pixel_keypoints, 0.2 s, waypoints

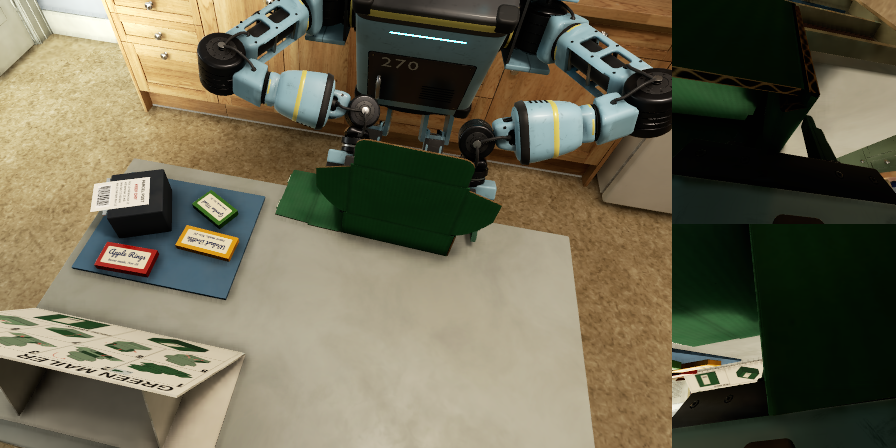R 22 -36 1001, -16 98 13, 98 17 -8, 2. L 267 20 987, -5 91 42, 97 15 -20, 52. Base. Camera 1714, 3 -59 -81

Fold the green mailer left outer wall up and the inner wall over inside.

R517398504503476504510479504 L627437512634518508604512508 B500500500
